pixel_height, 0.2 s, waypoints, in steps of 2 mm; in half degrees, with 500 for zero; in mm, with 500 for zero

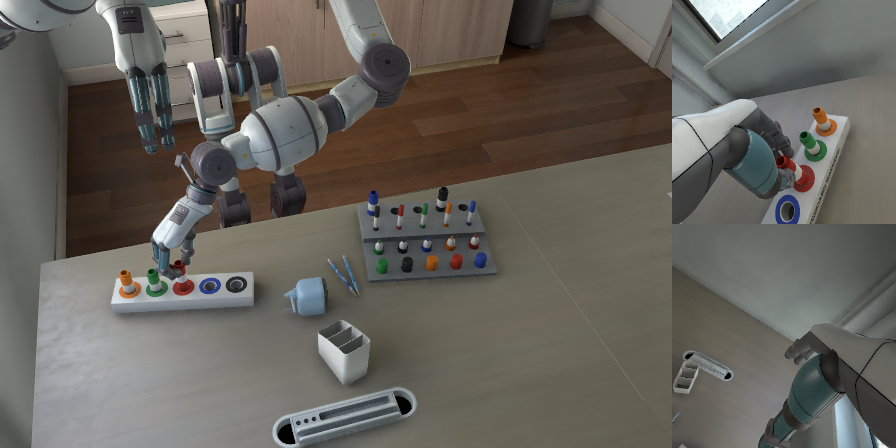R -265 565 810, 0 100 0, 25 0 -97, 119, tips 21 -14 152, 30 130 154, 6 130 155. L -340 1068 947, -4 100 -5, 56 6 83, 16, tips 21 -38 152, 34 -74 154, 9 -76 154. Camera 1932, 1 70 71, 100 -1 0

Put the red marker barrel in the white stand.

R158111684 L179268424500500500485t501491498i499505498m500503498
